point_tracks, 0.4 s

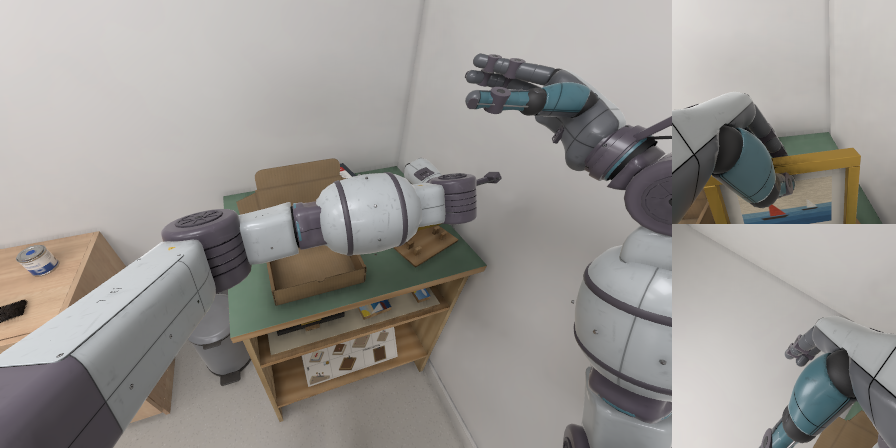R 201 -196 402, -93 -32 19, 36 -65 67, 119, tips 21 -14 152, 30 130 154, 6 130 155. L 239 -91 794, 26 27 93, 49 79 -37, 1, tips 19 -41 153, 25 -69 154, 9 -55 82. Base. Head -3 42. Camera 1548, 0 -74 -67
0: (574.6, 102.2, 0.379)
1: (479.2, 99.2, 0.355)
2: (481.5, 66.9, 0.448)
3: (0.021, -0.014, 0.152)
4: (0.030, 0.130, 0.154)
5: (0.006, 0.130, 0.155)
10: (423.5, 170.5, 0.683)
11: (424.6, 192.7, 0.791)
12: (420.1, 187.1, 0.798)
13: (0.019, -0.041, 0.153)
14: (0.025, -0.069, 0.154)
15: (0.009, -0.055, 0.082)
base: (0.000, 0.000, 0.000)
head: (-0.051, 0.732)

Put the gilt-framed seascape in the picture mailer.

0: (574.2, 102.1, 0.378)
1: (478.6, 99.2, 0.354)
2: (481.1, 66.8, 0.448)
10: (380.3, 163.6, 0.648)
11: (391.7, 191.0, 0.748)
12: (387.6, 185.6, 0.758)
13: (0.025, -0.068, 0.143)
14: (0.030, -0.044, 0.142)
15: (0.009, -0.055, 0.079)
